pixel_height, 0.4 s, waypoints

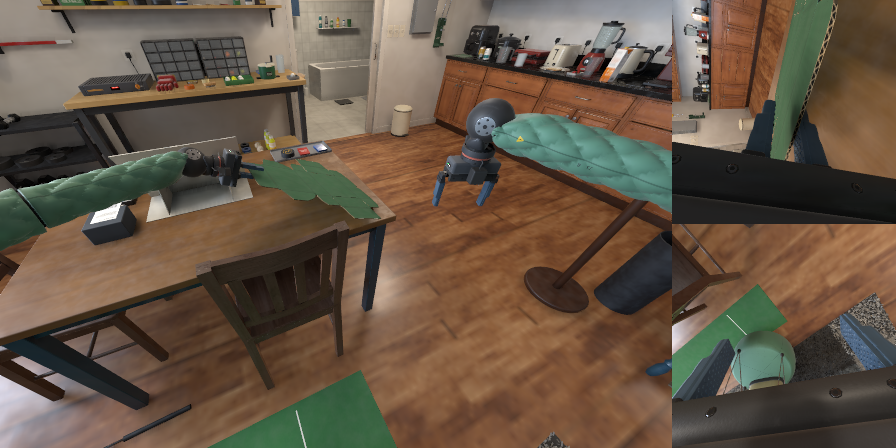R 327 391 541, 0 100 0, 100 0 0, 110. L -274 431 773, 78 42 46, -37 91 -21, 19. Base. Head 0 40. Camera 639, 0 66 75, 100 1 0

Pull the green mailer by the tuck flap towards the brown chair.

R457200247 L256189142495500508527 B500500500
